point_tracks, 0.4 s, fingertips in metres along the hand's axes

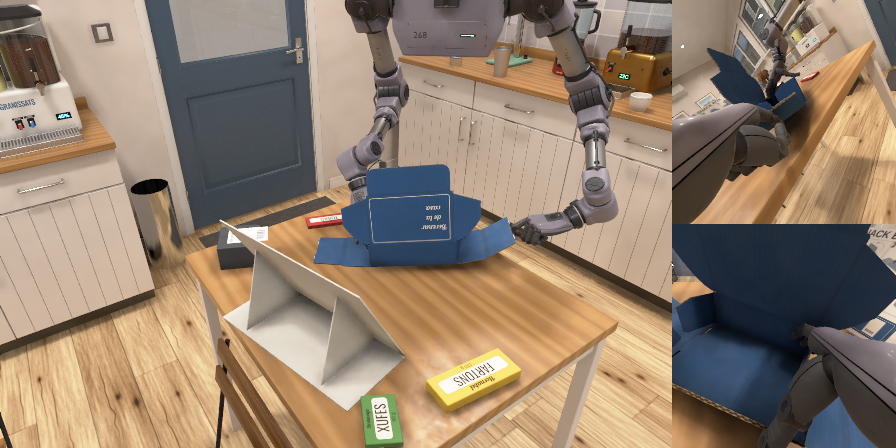R 138 17 1426, 47 76 45, -12 56 -82, 96, tips 15 -38 106, 29 132 104, 5 133 105, -19 131 103, -45 125 81. L 529 63 1367, -36 79 49, 93 33 14, 0, tips 33 -78 94, 27 -112 121, 5 -40 64, -11 -37 58, -27 -36 54. Base. Camera 810, -4 -86 -51
0: (363.9, 196.8, 1.372)
1: (382.7, 218.0, 1.474)
2: (381.0, 240.5, 1.379)
3 thumb: (0.015, -0.038, 0.106)
4 index: (0.029, 0.132, 0.104)
5 middle: (0.005, 0.133, 0.105)
6 ring: (-0.019, 0.131, 0.103)
7 little: (-0.045, 0.125, 0.081)
10: (547.2, 211.2, 1.307)
11: (526.0, 246.7, 1.368)
12: (519.8, 244.4, 1.365)
13 thumb: (0.033, -0.078, 0.094)
14 index: (0.027, -0.112, 0.121)
15 middle: (0.005, -0.040, 0.064)
16 ring: (-0.011, -0.037, 0.058)
17 little: (-0.027, -0.036, 0.054)
base: (0.000, 0.000, 0.000)

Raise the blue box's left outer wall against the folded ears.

0: (363.9, 196.9, 1.373)
1: (382.6, 218.1, 1.474)
2: (380.9, 240.6, 1.379)
6 ring: (-0.019, 0.132, 0.102)
10: (545.0, 210.2, 1.307)
11: (524.9, 246.0, 1.368)
12: (518.6, 243.9, 1.366)
14 index: (0.027, -0.110, 0.121)
15 middle: (0.005, -0.039, 0.064)
